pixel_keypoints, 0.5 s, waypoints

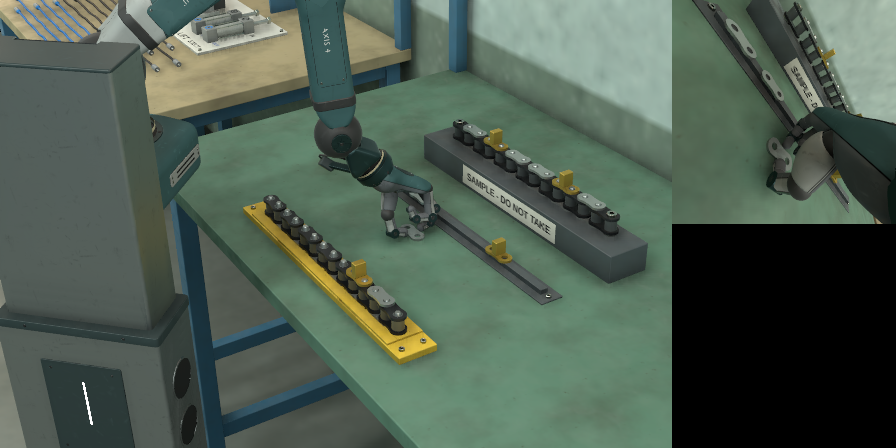R 132 20 1858, 17 94 28, 89 -27 38, 10, tips 17 29 107, 18 63 108, 6 44 69. Base. Camera 950, -5 -86 -50

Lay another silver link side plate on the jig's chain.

R564397498571502499581497497t501503499i501496499m500500496 B500500500
